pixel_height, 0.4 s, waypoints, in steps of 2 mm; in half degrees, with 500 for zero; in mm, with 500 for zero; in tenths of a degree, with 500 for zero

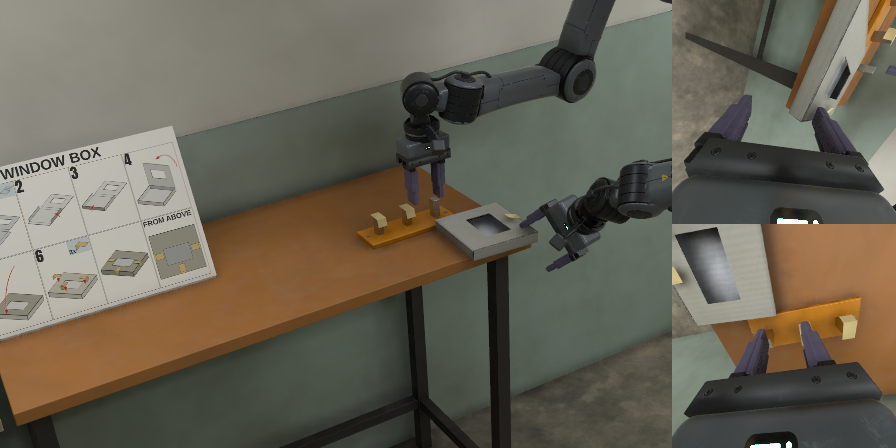R 101 829 1740, 0 100 0, -90 0 -43, 46. L 311 909 1643, -47 67 57, -43 -74 52, 86. Base. Camera 1709, -4 45 89, 100 9 0

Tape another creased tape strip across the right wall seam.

R406195438500498500500 L541244399 B500500500
